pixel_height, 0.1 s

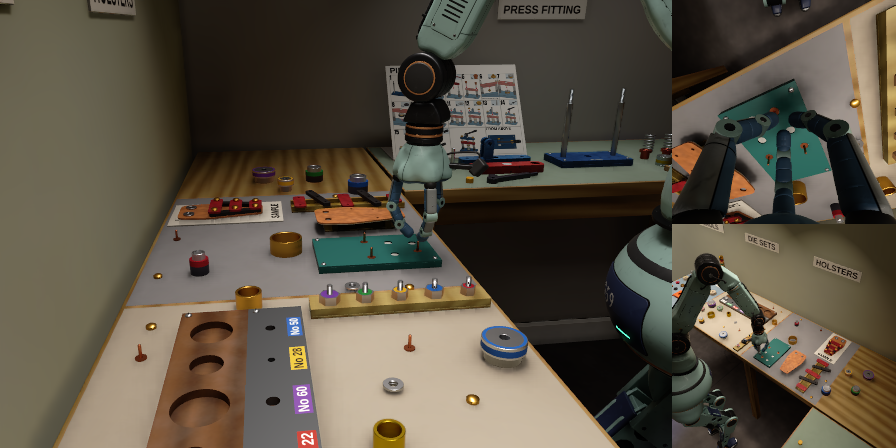R 138 323 877, 0 100 0, -74 0 -68, 15, tips 0 -16 147, 13 7 146, -14 7 147. Base. Camera 379, 0 33 94, 100 0 0

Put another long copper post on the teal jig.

R417228073500500500501t500500500i500500500m500500500 B500500500
